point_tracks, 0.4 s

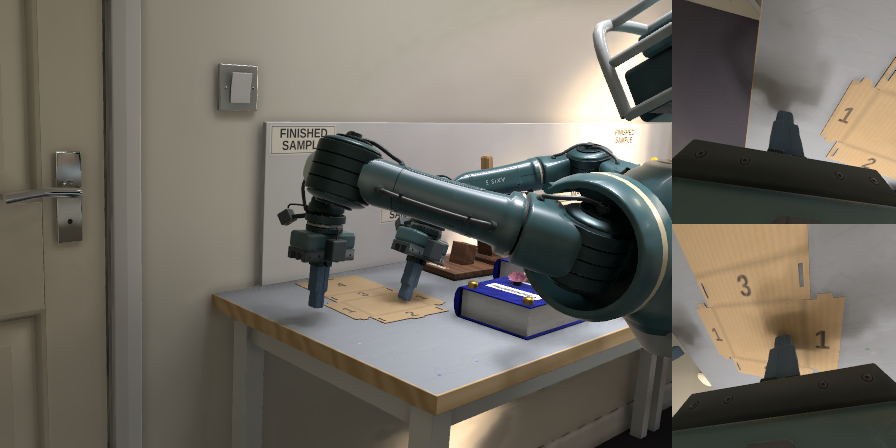R 135 135 1411, -31 95 -5, 69 26 67, 0. L -34 132 1259, -11 99 13, 75 0 67, 0. Base. Camera 404, 5 -98 -19
0: (423.4, 233.8, 1.417)
1: (401.4, 291.6, 1.404)
2: (407.9, 293.7, 1.418)
10: (322.9, 230.9, 1.243)
11: (319.8, 298.9, 1.265)
12: (311.0, 299.7, 1.252)
base: (0.000, 0.000, 0.000)

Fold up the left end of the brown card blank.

0: (406.4, 241.0, 1.382)
1: (383.7, 300.4, 1.368)
2: (390.7, 302.5, 1.381)
10: (323.0, 232.6, 1.244)
11: (320.0, 300.5, 1.266)
12: (311.0, 301.4, 1.252)
